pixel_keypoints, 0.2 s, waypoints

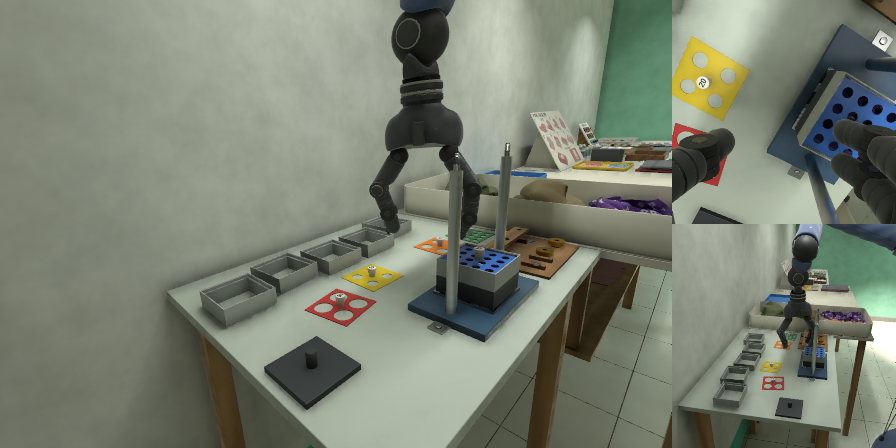R 141 -4 537, 10 96 27, 93 1 -37, 80, tips 0 -52 177, 15 49 179, -15 52 179. Camera 286, -6 -95 -29

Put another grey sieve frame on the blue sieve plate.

R550384516517494534595499504t500485500i500515500m500513500
